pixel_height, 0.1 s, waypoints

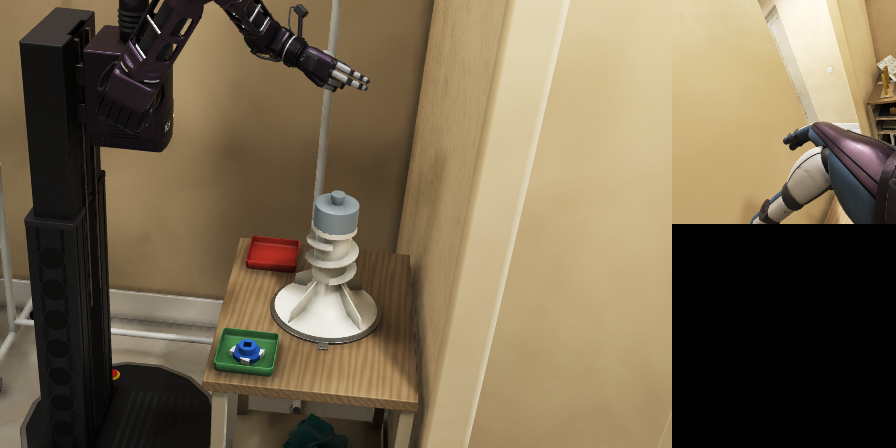R 99 633 1719, 87 40 29, 34 -5 -94, 81, tips 13 -11 103, 20 89 104, 5 90 105, -8 34 55, -18 33 50. Base. Camera 1208, 5 50 87, 100 -10 0

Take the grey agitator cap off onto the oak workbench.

R349097509471455532500t500500500i500500500m499500500r500500500l500500501 B500500500
